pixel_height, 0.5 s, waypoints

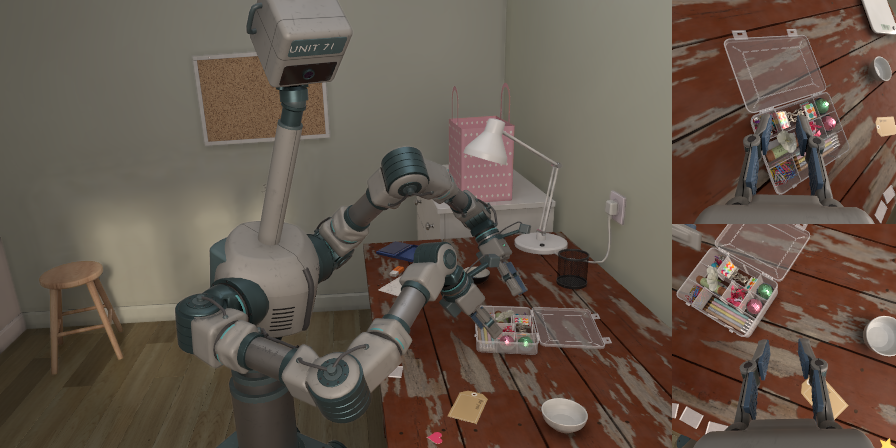R 283 612 1072, 54 82 20, 37 -1 -93, 37. L 415 635 1289, 37 74 -56, -55 -32 -77, 32. Base. Camera 731, -2 32 95, 100 7 0

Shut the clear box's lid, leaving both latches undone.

R487325119 L538288079485500542496 B500500500
